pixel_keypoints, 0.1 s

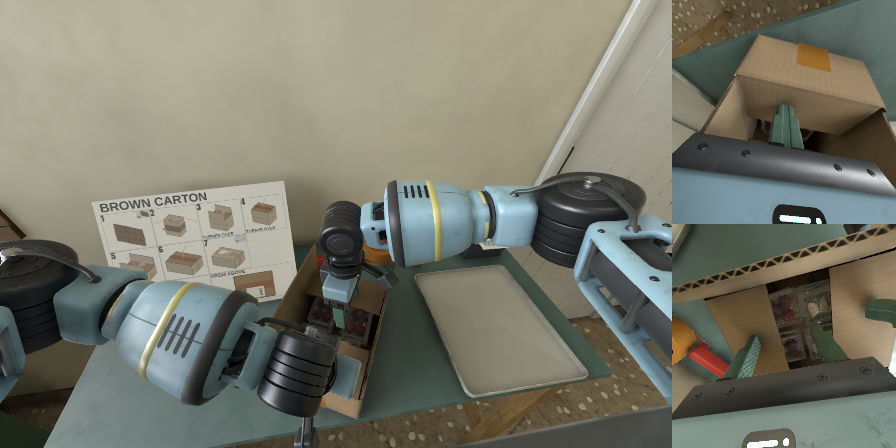R 24 169 574, 6 77 64, -33 62 -71, 71. L -5 248 491, 18 42 89, -94 -20 28, 0. Base. Head -9 40. Camera 621, 0 -76 -64

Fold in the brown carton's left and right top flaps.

R507569485518591507499667463 L480713501491706500501711500 B500500500
